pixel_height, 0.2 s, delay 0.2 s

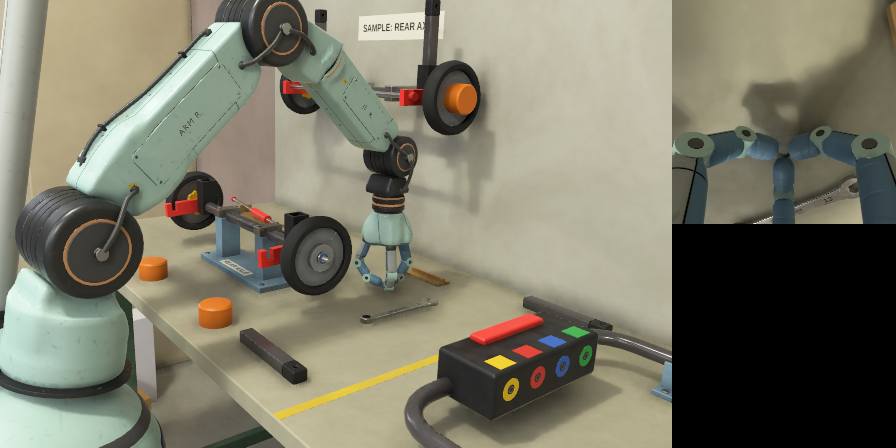R 102 410 1102, 0 100 0, 92 0 -40, 10, tips 0 -14 132, 11 6 132, -11 6 132. Base. Camera 422, 1 25 97, 100 -2 0

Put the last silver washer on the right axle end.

R385283018502499501490t500502499i496498498m504498498 B500500500
